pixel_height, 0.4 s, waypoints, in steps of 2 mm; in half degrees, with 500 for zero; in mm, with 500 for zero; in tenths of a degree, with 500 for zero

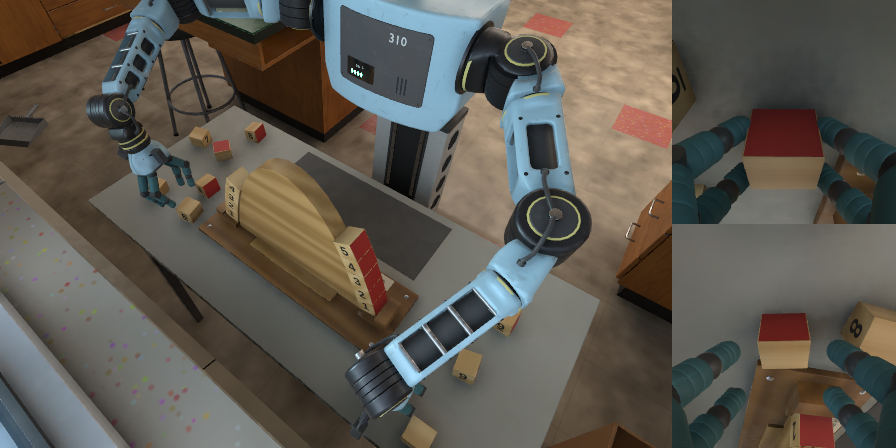R -388 679 626, 30 95 -12, 40 -1 92, 56, tips 18 -36 131, 19 36 131, -19 36 131, -19 -36 131. L 93 733 205, 20 94 27, -81 0 59, 40, tips 18 28 131, 19 -28 131, -19 -28 131, -19 28 131. Base. Camera 1520, -1 79 61, 100 1 0

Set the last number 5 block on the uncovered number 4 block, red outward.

R174191421500500500501i500500500m500500500r500500500 L388359436501507503485t500492498i500514497m500514496r500486496 B500500500
